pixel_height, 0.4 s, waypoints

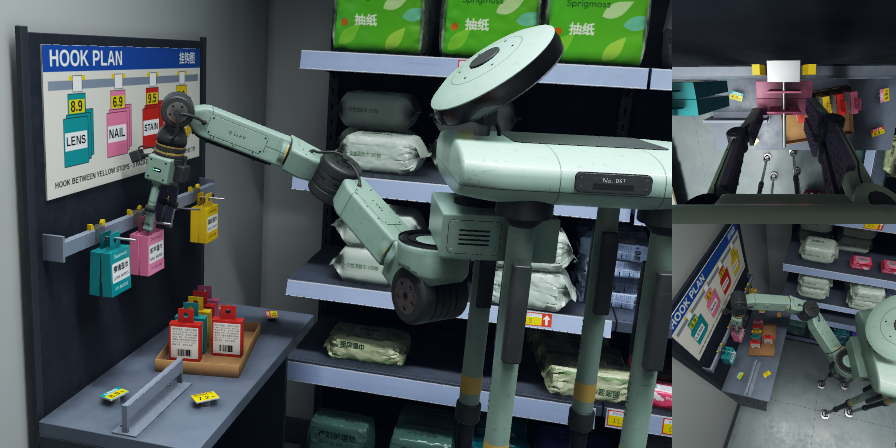R -369 382 1574, -19 98 4, 26 1 97, 51. Base. Camera 720, 1 23 97, 100 -5 0

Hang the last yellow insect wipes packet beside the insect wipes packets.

R182216353500500500471 B500501500
